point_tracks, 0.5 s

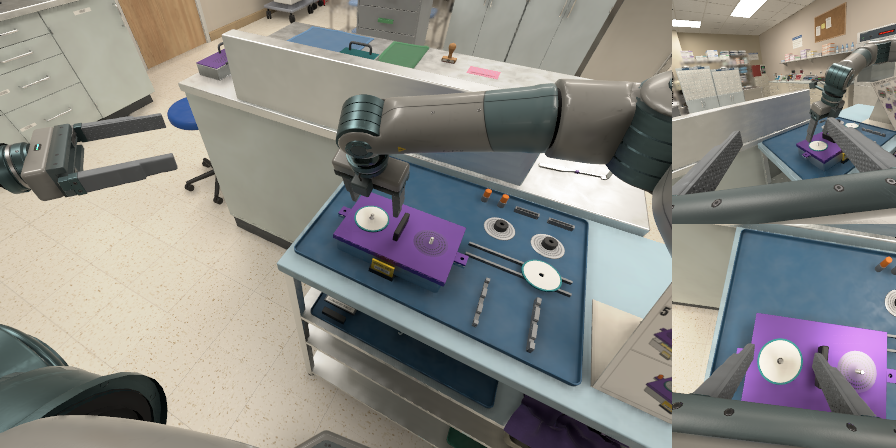R 88 -47 686, 19 35 92, 87 37 -32, 88. L -283 -135 508, 89 -30 35, 46 64 -61, 128. Base. Camera 602, 0 -65 -76
0: (370.4, 174.3, 0.576)
1: (353.0, 193.0, 0.703)
2: (398.1, 210.3, 0.669)
10: (72.9, 156.1, 0.466)
11: (166.3, 163.5, 0.463)
12: (155.3, 119.5, 0.554)
base: (0.000, 0.000, 0.000)

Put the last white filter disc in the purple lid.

0: (435.7, 184.0, 0.546)
1: (404.5, 201.4, 0.674)
2: (455.9, 220.6, 0.638)
10: (73.2, 156.1, 0.466)
11: (166.7, 163.5, 0.463)
12: (155.7, 119.4, 0.553)
